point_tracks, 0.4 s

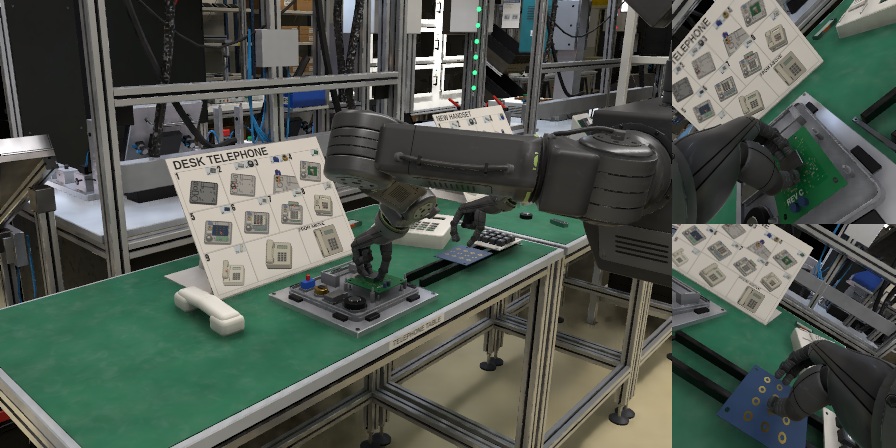R 290 35 1428, -27 94 20, -71 -34 62, 23, tips 12 21 104, 20 57 106, 5 57 106, -9 34 55, -18 33 50. L 75 98 1235, 2 96 29, 73 19 -65, 17, tips 13 -25 104, 20 -54 105, 5 -54 105, -9 -36 47, -18 -35 43. Base. Camera 506, 0 -96 -29
0: (479.0, 188.2, 1.404)
1: (470.2, 241.7, 1.415)
2: (454.5, 235.1, 1.441)
3: (0.012, 0.021, 0.104)
4: (0.020, 0.057, 0.106)
5: (0.005, 0.057, 0.106)
6: (-0.009, 0.034, 0.055)
7: (-0.018, 0.033, 0.050)
10: (372.9, 214.4, 1.199)
11: (380.3, 275.1, 1.222)
12: (365.8, 270.7, 1.247)
13: (0.013, -0.025, 0.104)
14: (0.020, -0.054, 0.105)
15: (0.005, -0.054, 0.105)
16: (-0.009, -0.036, 0.047)
17: (-0.018, -0.035, 0.043)
base: (0.000, 0.000, 0.000)

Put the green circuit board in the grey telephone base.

0: (479.0, 188.2, 1.404)
1: (470.2, 241.8, 1.414)
2: (454.4, 235.1, 1.441)
3: (0.013, 0.021, 0.105)
7: (-0.017, 0.033, 0.050)
10: (373.4, 220.2, 1.204)
11: (377.8, 279.7, 1.232)
12: (369.1, 276.9, 1.246)
13: (0.014, -0.041, 0.098)
14: (0.019, -0.045, 0.102)
15: (0.005, -0.046, 0.101)
16: (-0.009, -0.035, 0.047)
